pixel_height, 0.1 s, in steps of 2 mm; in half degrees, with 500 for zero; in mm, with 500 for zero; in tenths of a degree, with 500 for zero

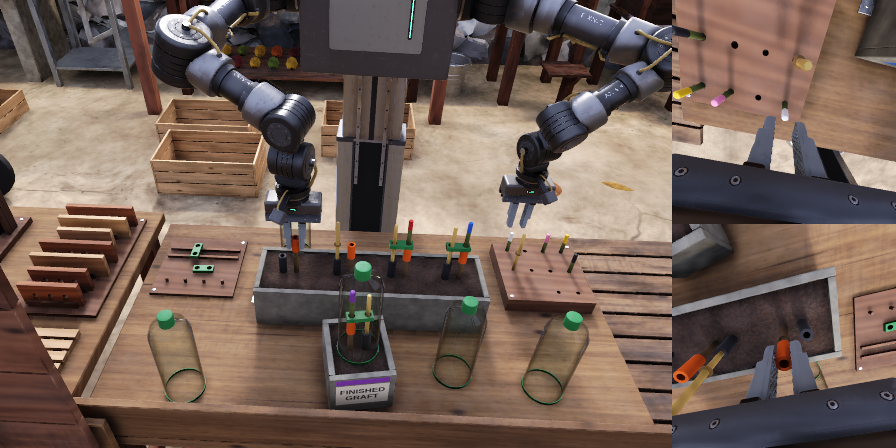R -75 722 822, 0 100 0, -100 0 5, 16. L 451 776 968, 0 100 0, -100 0 4, 21. Base. Camera 1689, 1 63 77, 100 -2 0

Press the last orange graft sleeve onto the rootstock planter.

R295243481500500500484 L516221456 B500500500
